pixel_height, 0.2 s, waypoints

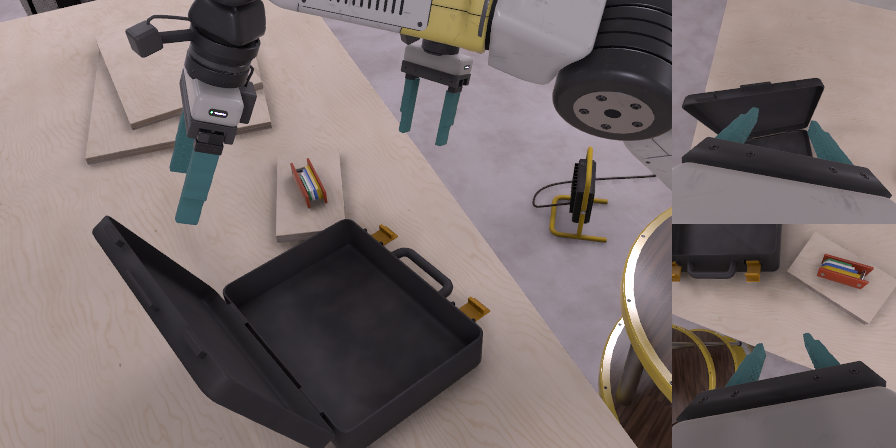R 81 720 1013, -23 93 -29, -78 0 63, 66. L -221 475 602, -43 90 -12, -24 1 97, 86. Camera 843, -7 67 74, 99 10 0

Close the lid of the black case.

R422131123 L169198385500482501504
